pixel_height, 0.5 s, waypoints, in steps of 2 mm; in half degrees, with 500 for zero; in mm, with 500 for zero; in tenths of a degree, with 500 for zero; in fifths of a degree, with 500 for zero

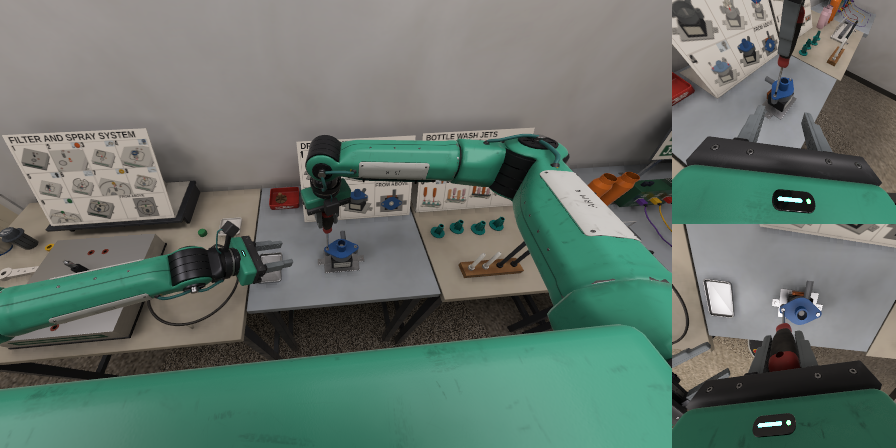R -23 522 405, -1 100 1, 93 0 38, 33. L -139 551 319, 74 50 45, 53 -2 -85, 55. Base. Head -5 53. Camera 1622, 0 80 60, 100 0 0

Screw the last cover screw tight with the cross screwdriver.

R327219550501382499467 L281253535499500501500 B500500500 E499499
